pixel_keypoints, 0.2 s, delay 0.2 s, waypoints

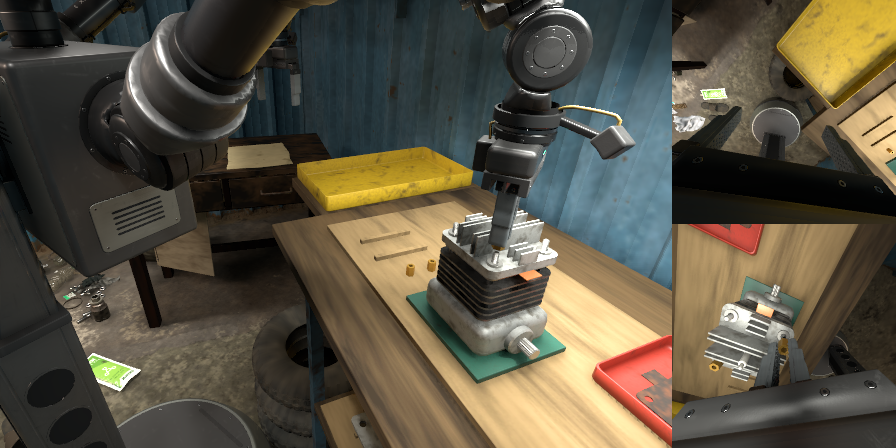R 205 10 486, 0 88 48, -54 41 -74, 13. L -147 -320 991, 0 88 48, 80 29 -53, 110. Camera 1297, 0 -88 -48

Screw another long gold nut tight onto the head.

R683379510664513499660523519 L438233500
